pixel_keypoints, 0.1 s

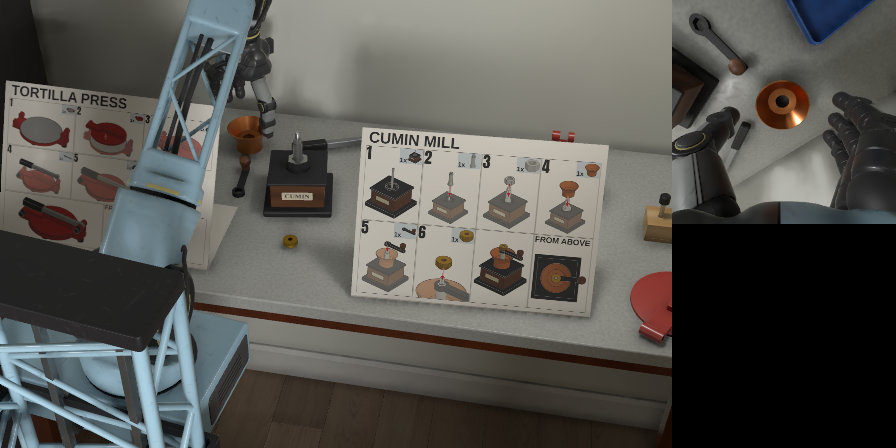R -186 -239 2092, -3 75 66, -61 -54 58, 124, tips 0 -74 176, 30 72 178, 0 73 179, -30 72 178. Camera 1237, 0 -77 -63

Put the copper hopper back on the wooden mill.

R409262503431361503392309504t500500500i500500500m500500500r500500500
